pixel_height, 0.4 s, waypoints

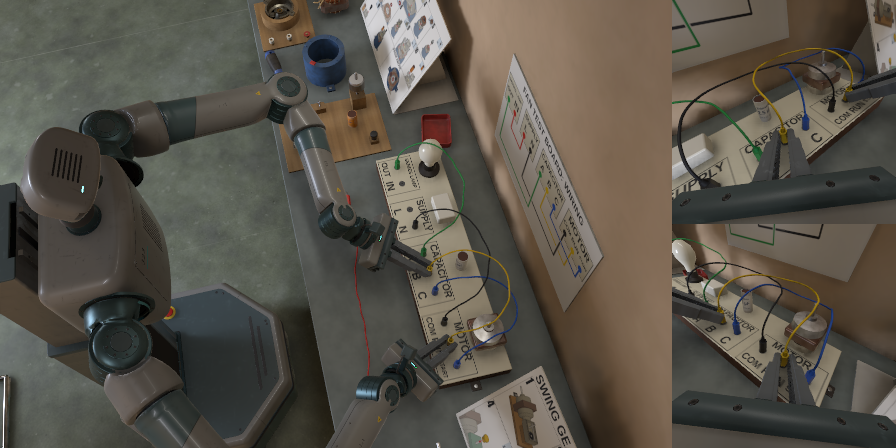R 136 1490 433, 62 56 55, 67 -1 -74, 14. L 97 1489 622, 79 56 -25, -31 0 -95, 14. Base. Camera 1555, -7 89 45, 100 8 0

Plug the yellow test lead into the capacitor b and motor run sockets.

R447344055499500501486 L425269056500500501486 B500500500
